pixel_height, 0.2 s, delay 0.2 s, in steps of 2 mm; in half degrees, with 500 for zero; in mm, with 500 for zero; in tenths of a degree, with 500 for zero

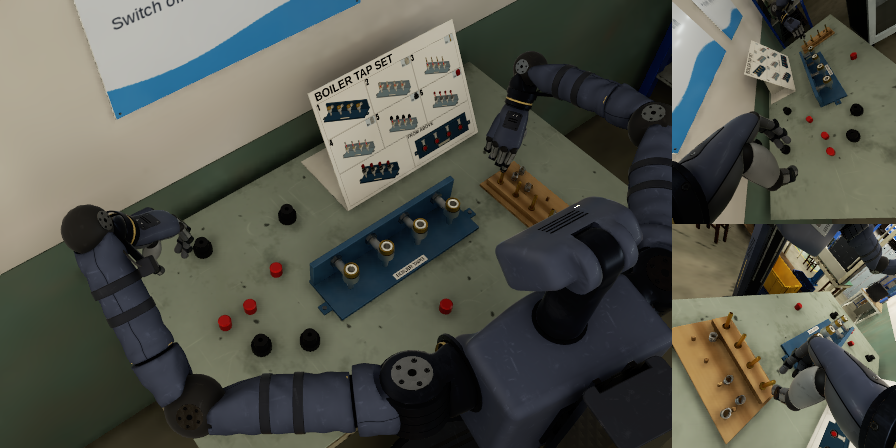R 397 1241 1068, 0 100 0, -41 0 -91, 10, tips 15 29 124, 15 64 125, 6 44 75, -10 40 66, -21 39 60. L -287 1045 675, 0 100 0, -62 0 -78, 35, tips 15 -22 124, 24 -72 125, 6 -72 126, -10 -40 66, -21 -39 59. Base. Camera 2139, 0 81 58, 100 0 0

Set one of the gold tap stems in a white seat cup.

R503169435500500500501t500500500i500500500m500500500r500500500l500500499 L170258547500500500499t500500500i500500500r500500499l500500500 B500500500
